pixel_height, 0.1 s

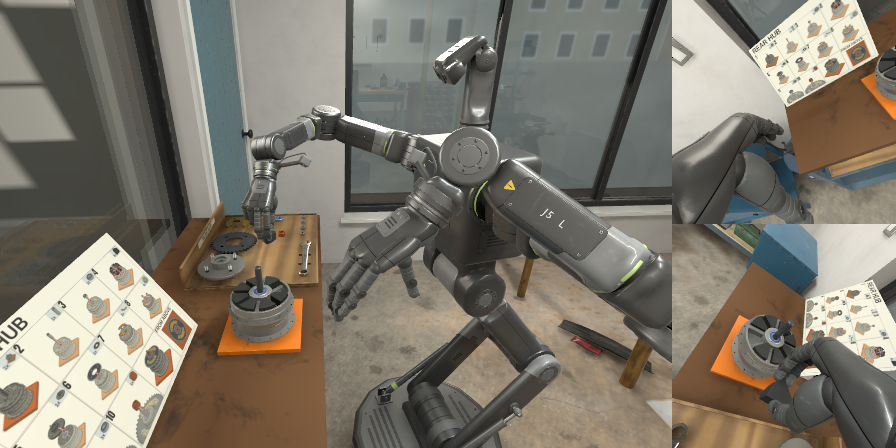R -178 428 852, 0 100 0, -14 0 -99, 24, tips 15 26 124, 24 65 125, 6 65 125, -10 42 56, -22 42 51. L 54 316 426, 0 100 0, 97 0 23, 96, tips 15 12 123, 21 -106 124, 4 -106 125, -13 -107 122, -28 -104 102. Base. Camera 617, 0 43 90, 100 0 0

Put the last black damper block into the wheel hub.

R266234202499453500485t501513497i499493498m500494498r500500500l500500500 L374295301500500500500 B500500500
